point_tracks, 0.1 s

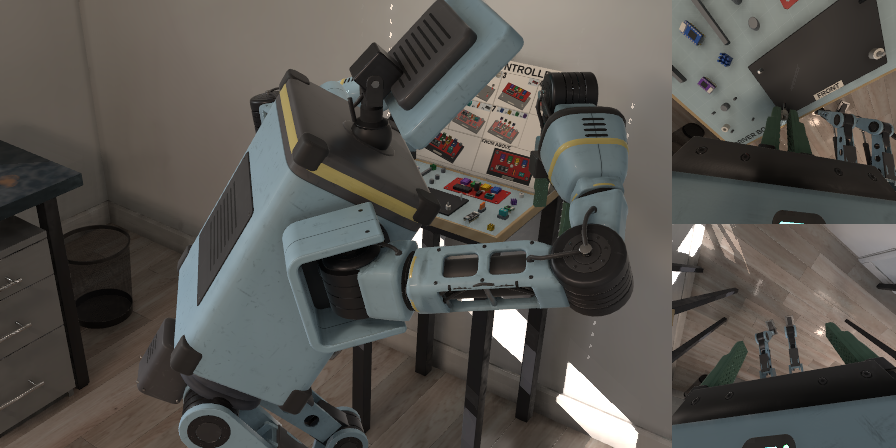R 353 -13 1381, 0 88 48, 12 48 -87, 110. L 155 -111 2045, 0 87 49, 13 49 -86, 11. Base. Camera 1757, 0 -88 -48
0: (560.8, 147.6, 1.323)
1: (538.3, 197.3, 1.438)
2: (565.9, 234.8, 1.324)
10: (401.4, 130.8, 1.987)
11: (400.5, 179.6, 2.032)
12: (398.1, 174.0, 2.059)
base: (0.000, 0.000, 0.000)

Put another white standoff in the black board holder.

0: (560.6, 147.5, 1.323)
1: (538.1, 197.2, 1.438)
2: (565.7, 234.7, 1.324)
10: (402.4, 131.8, 1.987)
11: (401.6, 180.2, 2.034)
12: (399.4, 175.3, 2.057)
